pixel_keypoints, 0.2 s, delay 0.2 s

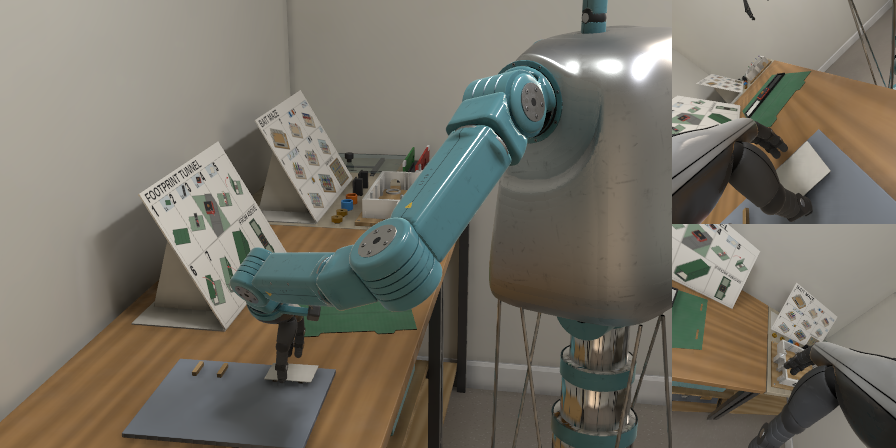R 345 -170 2010, 3 95 32, -72 -20 66, 96, tips 15 -12 123, 21 106 124, 4 106 125. L -79 229 1526, 0 94 34, -20 33 -92, 69, tips 15 -5 125, 21 -89 126, 4 -89 125. Base. Camera 733, -3 -95 -32

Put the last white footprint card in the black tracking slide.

R657302500 L452618503445735502459695504t500500500i500500500m500500500 B500500500
